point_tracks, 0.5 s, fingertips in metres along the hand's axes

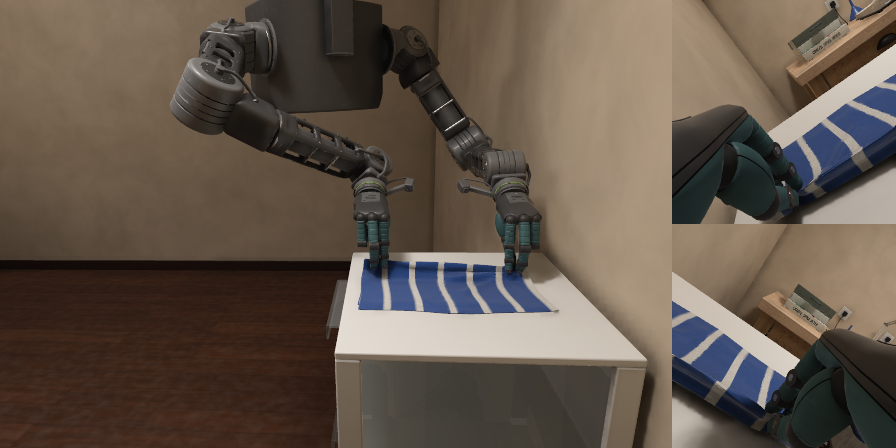R 78 69 813, 1 100 -10, -10 -10 -99, 0, tips 15 34 124, 24 45 124, 6 44 124, -10 43 56. L 312 72 790, -1 100 -9, 10 9 99, 0, tips 15 -38 124, 24 -48 125, 5 -49 124, -10 -43 56. Base. Camera 1209, -4 -96 -28
0: (376.8, 195.4, 0.825)
1: (377.9, 261.1, 0.823)
2: (377.9, 261.0, 0.803)
3 thumb: (0.015, 0.034, 0.124)
4 index: (0.024, 0.045, 0.124)
5 middle: (0.006, 0.044, 0.124)
6 ring: (-0.010, 0.043, 0.056)
10: (510.7, 196.4, 0.801)
11: (511.1, 264.1, 0.800)
12: (514.4, 264.1, 0.780)
13 thumb: (0.015, -0.038, 0.124)
14 index: (0.024, -0.048, 0.125)
15 middle: (0.005, -0.049, 0.124)
16 ring: (-0.010, -0.043, 0.056)
base: (0.000, 0.000, 0.000)

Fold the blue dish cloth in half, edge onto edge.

0: (377.2, 198.6, 0.833)
1: (378.0, 263.6, 0.831)
2: (378.0, 263.5, 0.811)
3 thumb: (0.019, 0.062, 0.111)
4 index: (0.018, 0.032, 0.118)
5 middle: (0.004, 0.032, 0.116)
10: (509.6, 200.0, 0.810)
11: (509.9, 266.9, 0.809)
12: (513.2, 266.9, 0.789)
13 thumb: (0.019, -0.070, 0.109)
14 index: (0.019, -0.034, 0.118)
15 middle: (0.005, -0.036, 0.116)
